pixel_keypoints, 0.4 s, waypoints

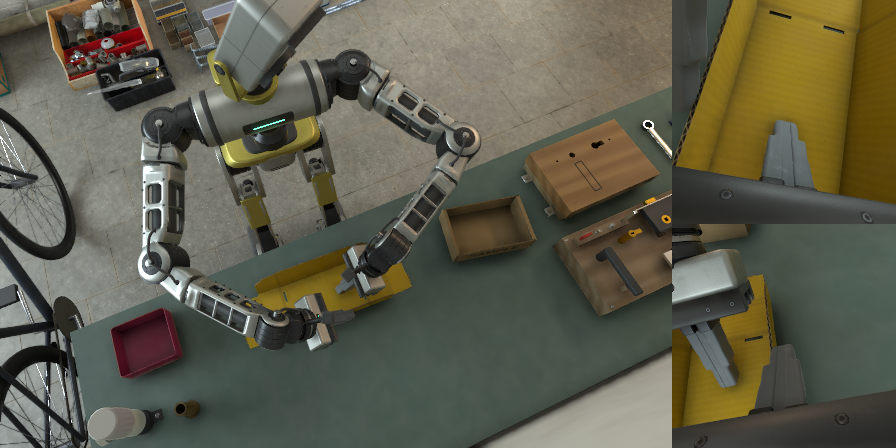R 27 209 1020, 73 0 68, 36 85 -38, 0. L 14 158 1089, -51 53 68, -37 -85 38, 0. Base. Camera 1081, -4 -39 -92

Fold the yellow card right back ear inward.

R447686473481664490486687484 L532564508504591509507602509 B500500500
